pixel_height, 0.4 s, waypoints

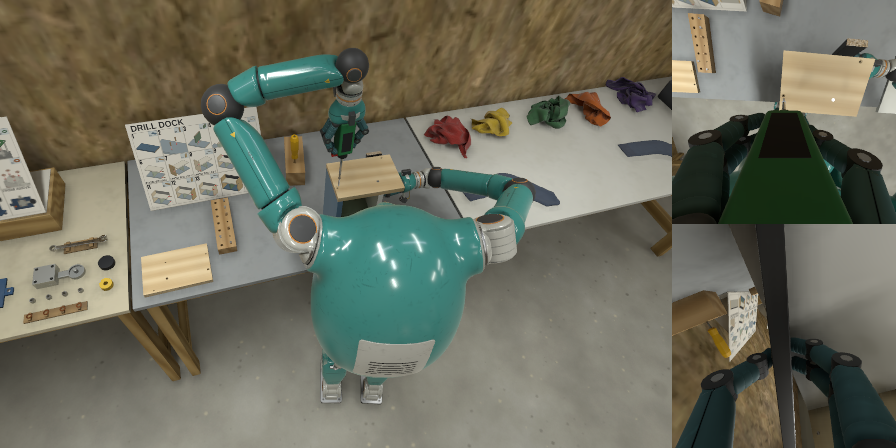R 199 1099 957, -97 -1 -24, 23 -30 -92, 9, tips 0 -14 144, 12 12 146, -12 12 145. L 71 784 820, 0 100 0, 96 0 29, 35, tips 0 26 144, 12 -26 146, -12 -25 146. Base. Camera 1235, 5 81 58, 100 -7 0

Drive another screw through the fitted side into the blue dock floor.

R372185136500500500491t500539472i500466480m500469482 L341146441500500500485t500457475i500535484m500535484 B500500500
